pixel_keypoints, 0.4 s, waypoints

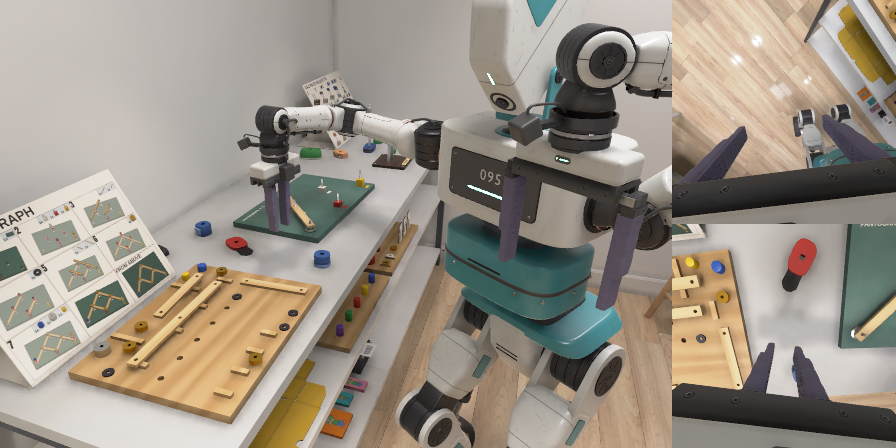R -140 -2 1279, 2 90 43, 57 -36 74, 32. L 271 60 643, 2 90 43, -57 -34 75, 128. Base. Camera 1442, -2 -90 -43

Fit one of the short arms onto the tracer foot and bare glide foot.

R432480414430559413441544420 L732436500667537500771610500 B500500500
